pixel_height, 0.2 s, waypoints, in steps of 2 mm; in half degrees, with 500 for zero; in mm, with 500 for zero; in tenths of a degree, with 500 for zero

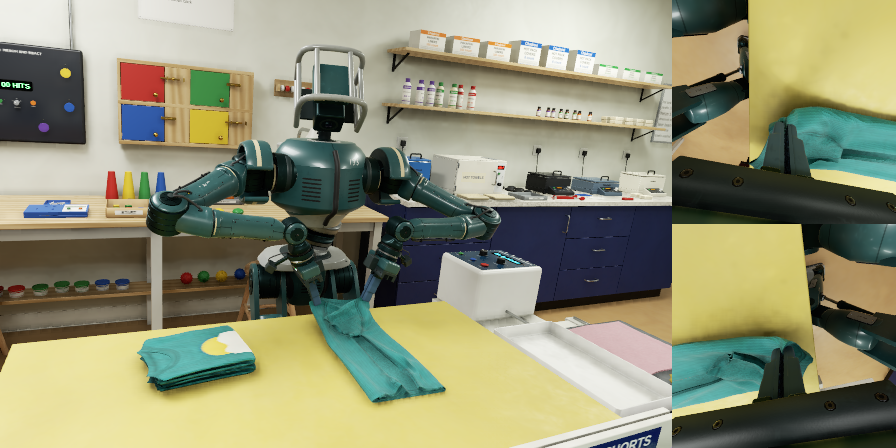R -12 504 1211, 33 93 16, -37 -3 93, 2. L 126 502 1258, -35 93 -12, 37 1 -93, 3. Base. Camera 1368, 2 23 97, 100 -8 0

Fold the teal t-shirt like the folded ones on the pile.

R316290446503500501498 L367287446504500501497 B500500500
